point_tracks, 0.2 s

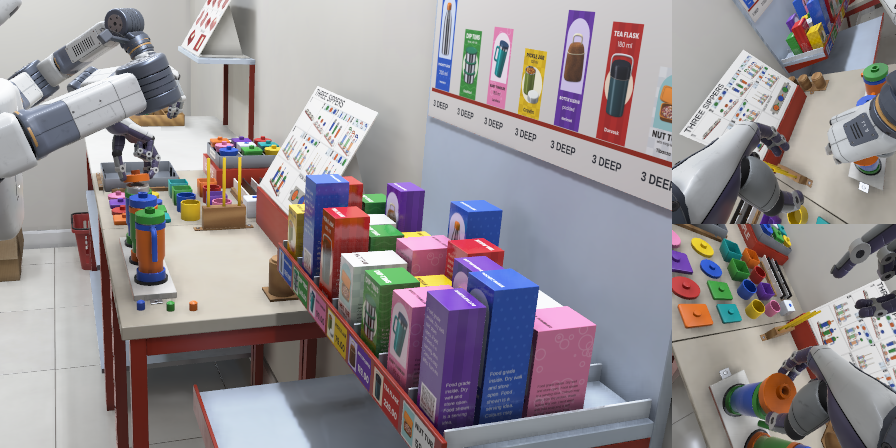R -461 -115 1794, 7 99 12, 66 -13 74, 51, tips 15 14 124, 24 80 125, 6 79 125, -10 43 56, -22 42 51. L -421 -270 1857, -6 95 29, -93 -16 33, 57, tips 15 -10 125, 24 -82 125, 6 -83 125, -9 -40 66, -21 -39 59. Base. Camera 1471, 5 -95 -29
0: (129.4, 120.5, 1.780)
1: (121.4, 174.3, 1.768)
2: (147.5, 171.7, 1.820)
3: (0.015, 0.014, 0.124)
4: (0.024, 0.080, 0.125)
5: (0.006, 0.079, 0.125)
6: (-0.010, 0.043, 0.056)
7: (-0.022, 0.042, 0.051)
10: (157.9, 58.5, 1.822)
11: (144.6, 107.9, 1.870)
12: (172.2, 111.4, 1.844)
13: (0.015, -0.010, 0.125)
14: (0.024, -0.082, 0.125)
15: (0.006, -0.083, 0.125)
16: (-0.009, -0.040, 0.066)
17: (-0.021, -0.039, 0.059)
base: (0.000, 0.000, 0.000)

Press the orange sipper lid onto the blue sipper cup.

0: (129.0, 123.4, 1.786)
1: (124.4, 176.6, 1.775)
2: (145.1, 174.7, 1.816)
3: (0.018, 0.054, 0.113)
4: (0.022, 0.058, 0.121)
5: (0.005, 0.060, 0.119)
6: (-0.011, 0.042, 0.057)
7: (-0.021, 0.042, 0.051)
10: (158.0, 58.5, 1.822)
11: (144.7, 107.9, 1.870)
12: (172.4, 111.5, 1.844)
13: (0.015, -0.011, 0.125)
14: (0.024, -0.083, 0.125)
16: (-0.010, -0.040, 0.066)
17: (-0.022, -0.039, 0.059)
